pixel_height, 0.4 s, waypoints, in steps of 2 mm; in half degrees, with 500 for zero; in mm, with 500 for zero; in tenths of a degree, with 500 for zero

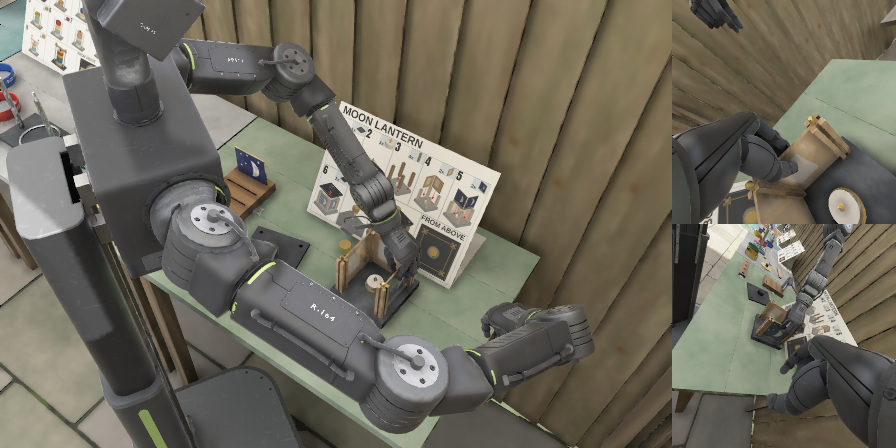R 284 966 548, 0 100 0, -44 0 90, 18, tips 12 17 105, 13 61 105, 5 36 62, -8 33 55, -18 33 50. L 142 1101 796, 2 100 0, -71 2 71, 7, tips 13 -28 105, 17 -48 107, 4 -49 105, -10 -47 102, -24 -45 91. Base. Camera 2020, 1 76 65, 100 -1 0

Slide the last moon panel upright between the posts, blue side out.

R494342527500500500499t500500500i500500500m500500500l500500500 L397271462500500500506t500503500i500495498m500496500r500493500l499491501 B500500500
